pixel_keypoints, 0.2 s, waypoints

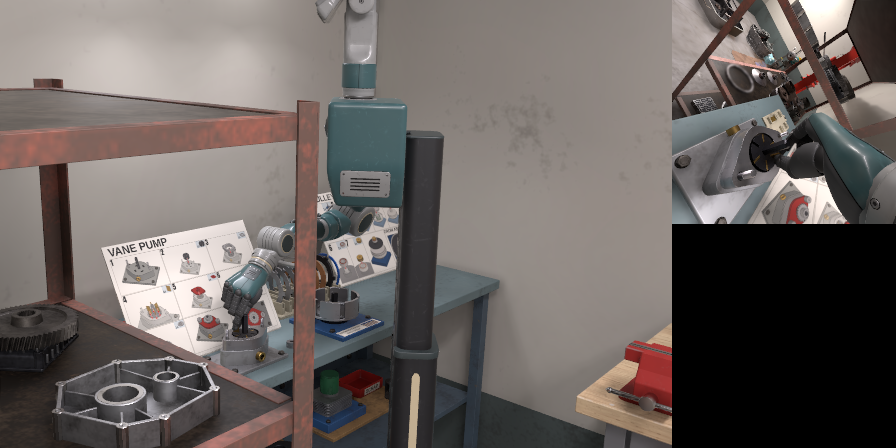R -229 230 1702, -36 93 12, -27 2 -96, 0, tips 16 41 124, 17 54 125, 6 45 63, -10 43 56, -22 42 51. Base. Camera 706, 3 -97 -23

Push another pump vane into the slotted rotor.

R417577501403647502399650498t501506498i500494498m500500500r500499500l501499500
